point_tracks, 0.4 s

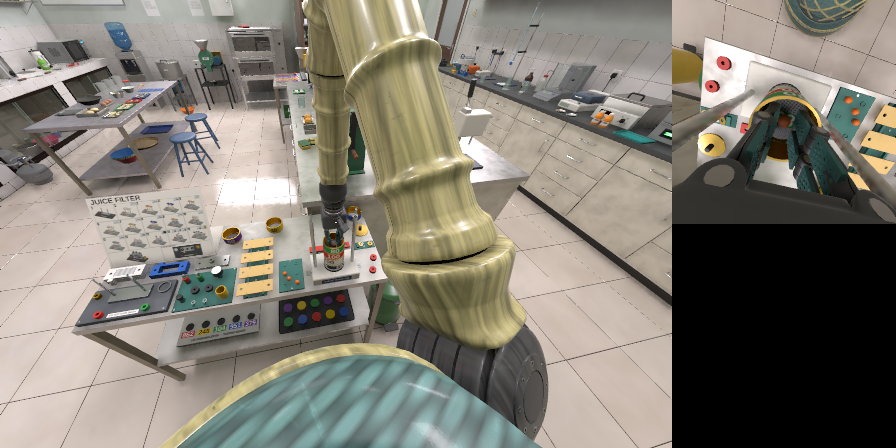R -8 62 828, 0 72 69, -98 13 -13, 22. Base. Head -41 44. Camera 802, 0 -72 -70
0: (332.6, 215.5, 0.746)
1: (338.4, 238.9, 0.831)
2: (327.3, 240.5, 0.826)
base: (0.000, 0.000, 0.000)
head: (-0.711, 0.768)

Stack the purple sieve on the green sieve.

0: (332.2, 204.8, 0.718)
1: (338.3, 230.2, 0.803)
2: (326.8, 231.8, 0.797)
